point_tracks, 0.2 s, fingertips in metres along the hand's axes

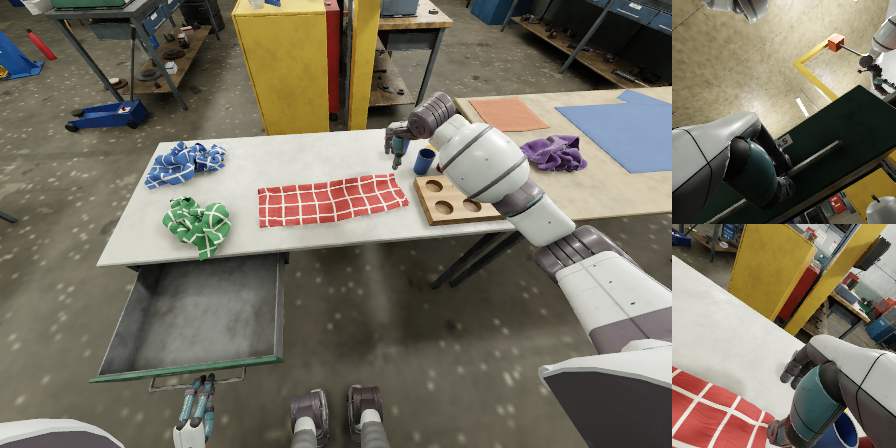R 204 -240 805, 1 55 84, -10 -83 55, 61, tips 21 17 153, 30 99 154, 6 99 154. L -367 452 640, -11 -65 75, 2 75 66, 0, tips 22 -42 153, 31 -62 154, 7 -63 154. Base. Camera 1444, 0 -55 -84
0: (399.4, 125.6, 0.704)
1: (394.4, 163.8, 0.783)
2: (389.0, 148.8, 0.827)
3 thumb: (0.021, 0.017, 0.153)
4 index: (0.030, 0.099, 0.154)
5 middle: (0.006, 0.099, 0.154)
10: (190.6, 439.2, 0.550)
11: (207.9, 382.4, 0.646)
12: (205.1, 380.4, 0.633)
13 thumb: (0.022, -0.042, 0.153)
14 index: (0.031, -0.062, 0.154)
15 middle: (0.007, -0.063, 0.154)
base: (0.000, 0.000, 0.000)

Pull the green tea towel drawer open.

0: (399.7, 125.6, 0.703)
1: (394.6, 163.8, 0.782)
2: (389.2, 148.8, 0.826)
4 index: (0.030, 0.099, 0.155)
5 middle: (0.006, 0.099, 0.155)
10: (189.6, 442.5, 0.545)
11: (207.3, 384.8, 0.642)
12: (204.5, 382.7, 0.629)
14 index: (0.031, -0.063, 0.154)
